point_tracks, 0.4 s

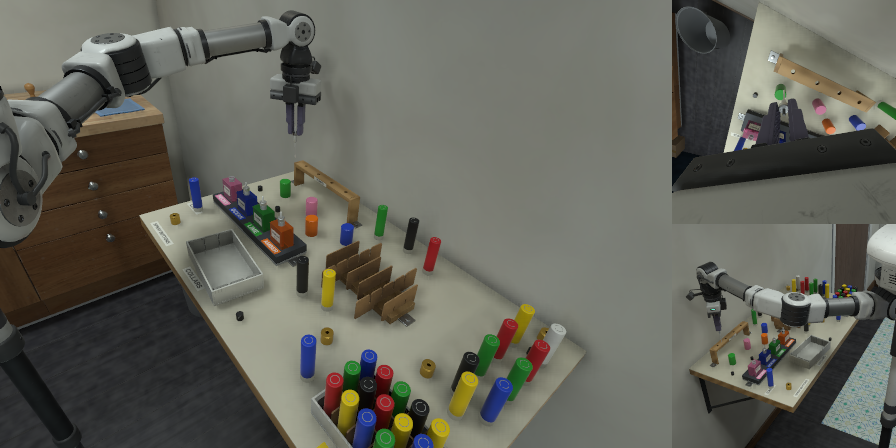R -100 -235 947, -7 82 57, 97 19 -17, 13. Base. Camera 521, 7 -82 -56
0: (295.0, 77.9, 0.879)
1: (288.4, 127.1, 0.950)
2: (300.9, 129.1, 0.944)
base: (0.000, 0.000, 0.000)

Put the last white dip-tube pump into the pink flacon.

0: (256.8, 80.5, 0.838)
1: (255.4, 132.2, 0.907)
2: (263.2, 133.5, 0.903)
